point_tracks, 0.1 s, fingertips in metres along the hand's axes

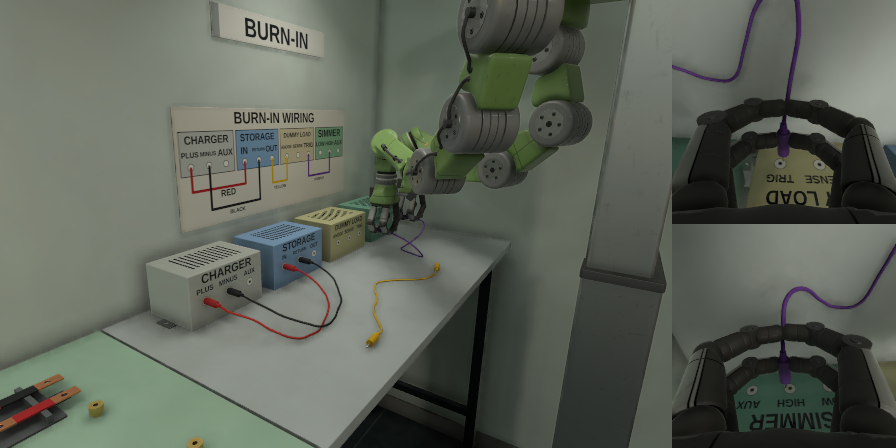R 243 -10 1350, -1 97 25, -59 20 -78, 0, tips 18 -7 129, 18 5 130, -18 11 129, -18 -12 129. L 140 30 1212, -1 97 25, -54 21 -82, 0, tips 19 7 130, 18 -5 131, -18 -12 129, -18 11 129. Base. Camera 397, 1 -97 -25
0: (411.9, 183.3, 1.319)
1: (411.3, 219.4, 1.357)
2: (408.5, 220.6, 1.342)
3 thumb: (0.018, -0.007, 0.129)
4 index: (0.018, 0.005, 0.130)
5 middle: (-0.018, 0.011, 0.129)
6 ring: (-0.018, -0.012, 0.129)
10: (384.7, 192.5, 1.181)
11: (381.4, 233.9, 1.203)
12: (384.4, 232.4, 1.220)
13 thumb: (0.019, 0.007, 0.130)
14 index: (0.018, -0.005, 0.131)
15 middle: (-0.018, -0.012, 0.129)
16 ring: (-0.018, 0.011, 0.129)
base: (0.000, 0.000, 0.000)

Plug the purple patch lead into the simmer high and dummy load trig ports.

0: (406.6, 189.2, 1.331)
1: (405.8, 224.8, 1.369)
2: (403.2, 226.1, 1.353)
3 thumb: (0.018, 0.006, 0.119)
4 index: (0.018, -0.017, 0.112)
5 middle: (-0.018, -0.009, 0.115)
6 ring: (-0.018, 0.008, 0.116)
10: (381.2, 198.2, 1.194)
11: (377.9, 239.0, 1.216)
12: (381.1, 237.4, 1.233)
13 thumb: (0.018, -0.008, 0.119)
14 index: (0.018, 0.018, 0.113)
15 middle: (-0.018, 0.010, 0.115)
16 ring: (-0.018, -0.010, 0.115)
